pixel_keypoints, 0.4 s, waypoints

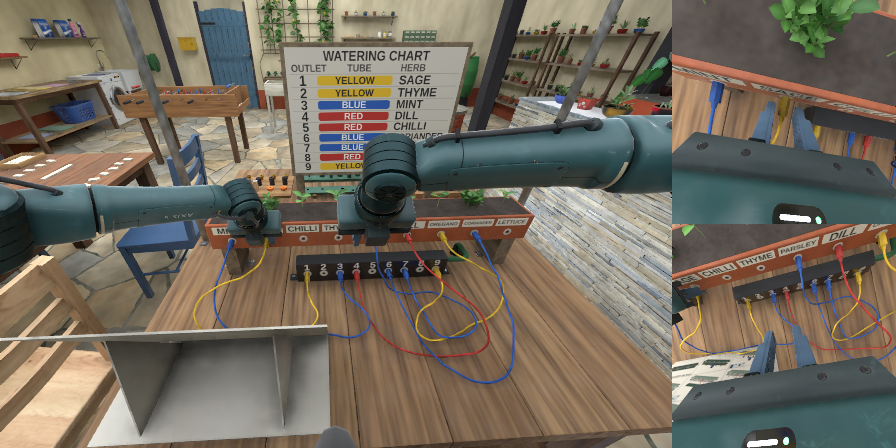R 55 27 488, -3 43 90, 100 -3 5, 24. L -182 40 676, -3 41 91, 100 -3 5, 25. Base. Head 0 35. Camera 579, 0 -82 -58

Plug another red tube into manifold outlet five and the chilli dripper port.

R556468437529519452553518452 L388442207 B500500500
